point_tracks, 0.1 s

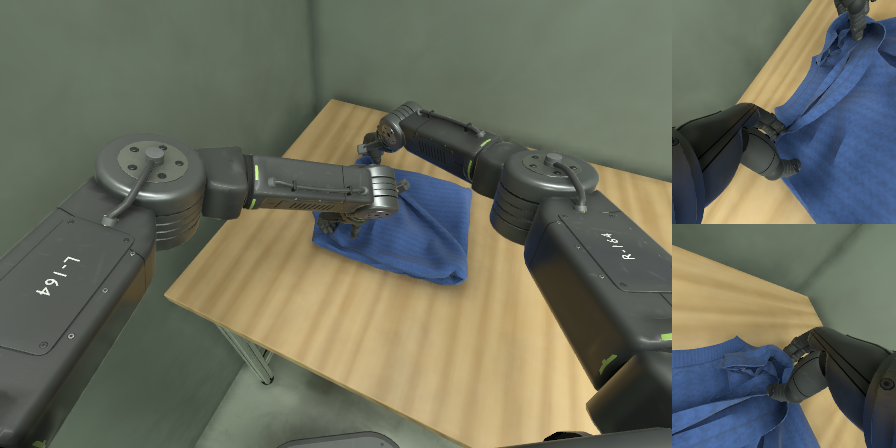R 89 -149 795, 0 62 79, -27 -76 60, 33, tips 12 17 105, 18 62 105, 3 62 105, -11 63 102, -23 64 92. L 21 11 673, 11 65 75, 69 50 -53, 31, tips 13 -18 104, 18 -61 105, 3 -61 105, -11 -61 102, -23 -63 92. Base. Head -6 52. Camera 574, 0 -62 -79
0: (375.2, 121.9, 0.700)
1: (374.1, 170.5, 0.779)
2: (367.0, 156.8, 0.811)
3: (0.012, 0.017, 0.105)
4: (0.018, 0.062, 0.105)
5: (0.003, 0.062, 0.105)
6: (-0.011, 0.063, 0.102)
7: (-0.023, 0.064, 0.092)
10: (339.0, 186.8, 0.583)
11: (353.3, 234.6, 0.660)
12: (336.4, 222.5, 0.687)
13: (0.013, -0.018, 0.104)
14: (0.018, -0.061, 0.105)
15: (0.003, -0.061, 0.105)
16: (-0.011, -0.061, 0.102)
17: (-0.023, -0.063, 0.092)
base: (0.000, 0.000, 0.000)
head: (-0.100, 0.900)

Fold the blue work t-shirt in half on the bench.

0: (375.0, 121.6, 0.700)
1: (373.9, 170.0, 0.779)
2: (366.9, 156.8, 0.810)
3: (0.012, 0.020, 0.105)
4: (0.018, 0.062, 0.106)
6: (-0.011, 0.058, 0.102)
7: (-0.023, 0.059, 0.092)
10: (339.0, 186.7, 0.583)
11: (353.4, 234.5, 0.660)
12: (336.3, 222.3, 0.687)
15: (0.003, -0.062, 0.105)
16: (-0.011, -0.057, 0.102)
17: (-0.023, -0.059, 0.092)
head: (-0.098, 0.900)
